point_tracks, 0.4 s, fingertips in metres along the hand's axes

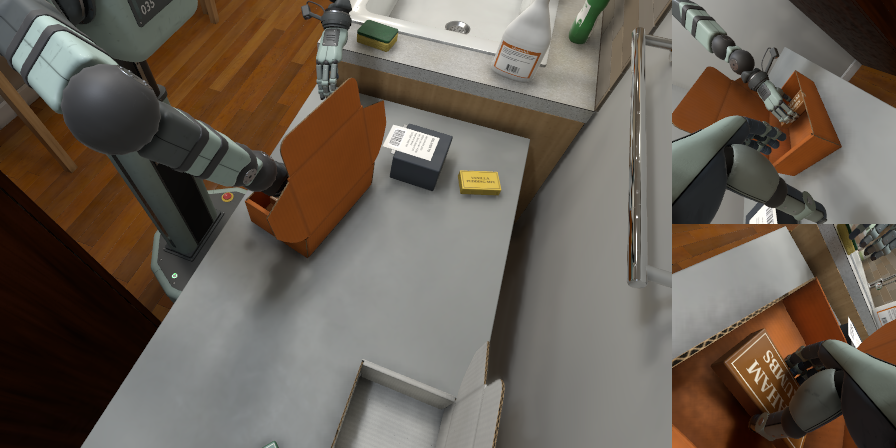R -78 -46 895, 8 65 76, 56 -66 50, 54, tips 13 5 104, 18 71 105, 3 71 105, -10 71 102. L -13 -319 938, 11 68 73, 28 -72 63, 78, tips 12 6 105, 18 -84 105, 3 -85 105, -10 -85 102. Base. Camera 773, 0 -54 -84
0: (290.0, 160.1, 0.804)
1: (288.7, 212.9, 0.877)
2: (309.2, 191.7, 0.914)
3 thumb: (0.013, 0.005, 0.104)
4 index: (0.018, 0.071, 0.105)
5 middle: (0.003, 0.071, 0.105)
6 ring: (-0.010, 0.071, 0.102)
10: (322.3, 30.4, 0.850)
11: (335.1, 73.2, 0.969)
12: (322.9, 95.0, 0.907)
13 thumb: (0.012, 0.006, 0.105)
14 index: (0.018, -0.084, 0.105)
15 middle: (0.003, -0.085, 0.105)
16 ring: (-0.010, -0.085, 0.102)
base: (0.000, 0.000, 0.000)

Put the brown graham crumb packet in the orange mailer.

0: (290.7, 167.1, 0.823)
1: (291.6, 216.1, 0.899)
2: (307.5, 199.4, 0.928)
3 thumb: (0.013, 0.015, 0.105)
4 index: (0.018, 0.065, 0.105)
5 middle: (0.003, 0.067, 0.104)
6 ring: (-0.010, 0.070, 0.102)
10: (322.4, 30.4, 0.850)
11: (335.2, 73.2, 0.969)
12: (323.0, 95.0, 0.907)
14 index: (0.017, -0.085, 0.105)
15 middle: (0.003, -0.084, 0.105)
16 ring: (-0.010, -0.086, 0.102)
